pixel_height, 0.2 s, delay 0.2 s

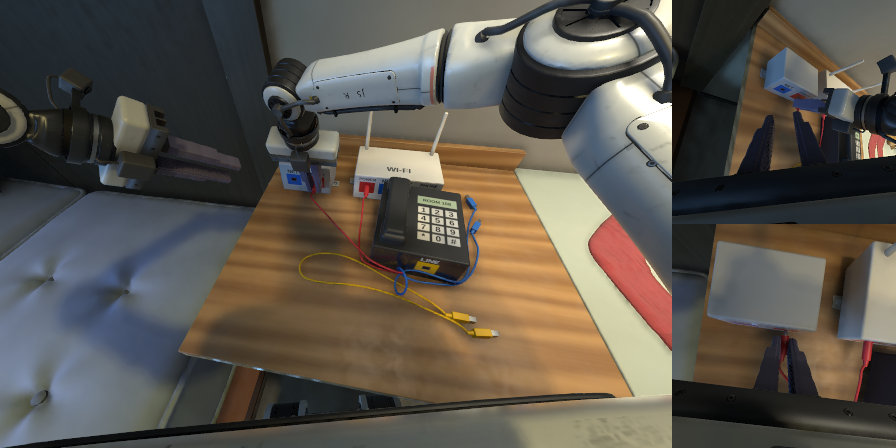R -53 375 439, 5 95 32, 99 0 -16, 11. L -207 272 365, 59 64 50, 70 -71 8, 29. Base. Head -4 50. Camera 423, 0 76 64, 100 0 0

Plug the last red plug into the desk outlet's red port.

R315180049502500500489 L227169151 B500500500
